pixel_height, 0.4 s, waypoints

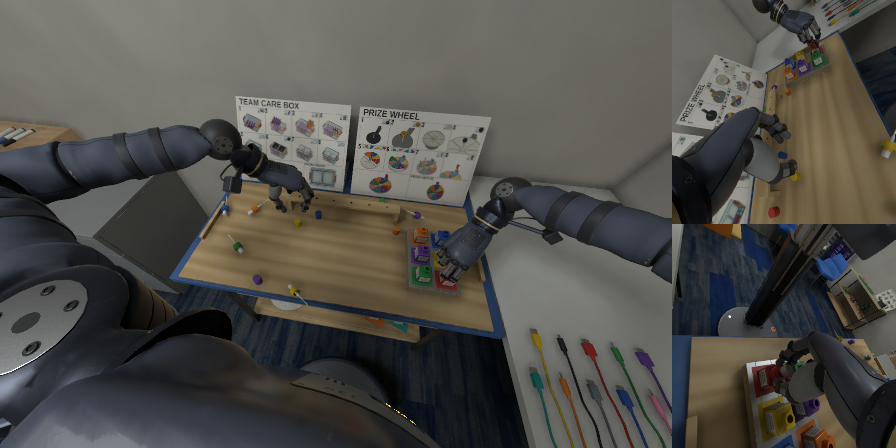R 301 530 253, 0 100 0, -74 0 -67, 17, tips 14 32 124, 24 64 125, 6 63 124, -10 41 64, -21 39 58. L -110 433 385, 0 100 0, -98 0 -20, 34, tips 15 -23 124, 24 -71 125, 6 -72 126, -10 -41 66, -21 -39 59. Base. Head 23 53. Camera 626, 0 79 61, 100 0 0

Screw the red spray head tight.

R453271095501602500484t504527489i498483495m499487495r500500495l501501497 L293206193500500500501t500499500r500500500l500500500 B500500500
